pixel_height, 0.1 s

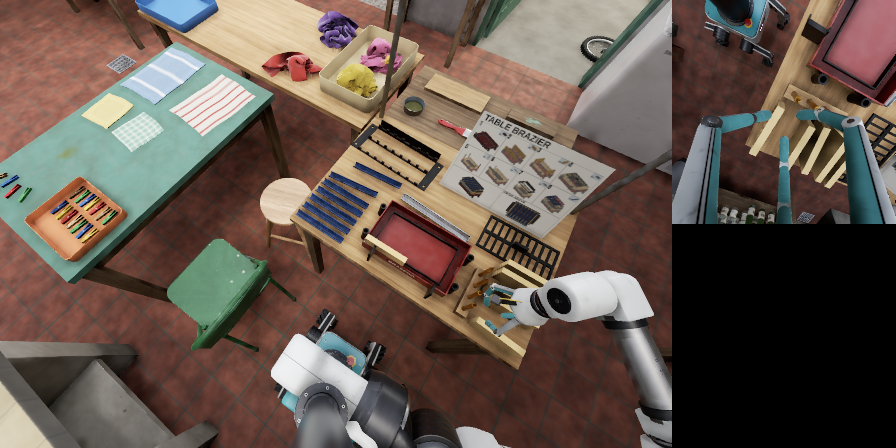R 433 810 89, -1 100 1, 62 0 78, 44, tips 0 -29 200, 24 14 199, -24 15 199. Base. Camera 972, -1 91 41, 100 1 0

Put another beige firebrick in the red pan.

R507328133499501499499t500500500i499500500m501500500
